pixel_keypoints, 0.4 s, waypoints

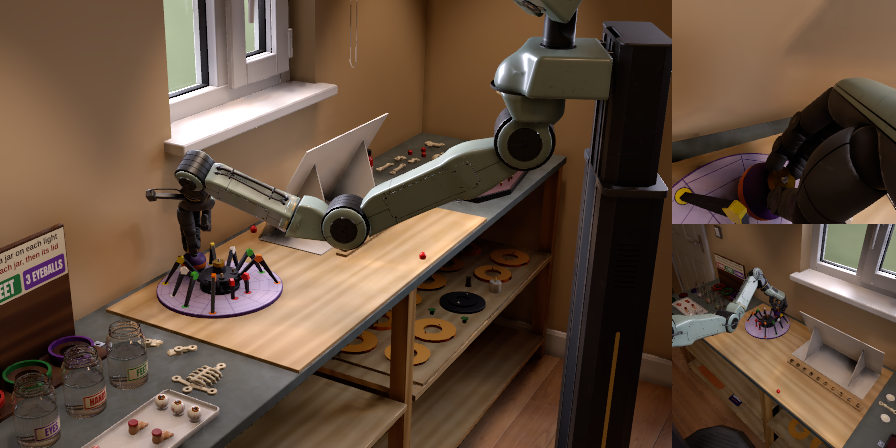R -337 54 2240, -1 93 38, -13 -37 92, 14, tips 15 40 147, 30 70 149, 7 75 149, -14 52 68. Base. Camera 979, 1 -93 -37

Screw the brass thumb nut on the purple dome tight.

R354462500358536503357530498t513512496i499495497m500494498r500500499 B500500500
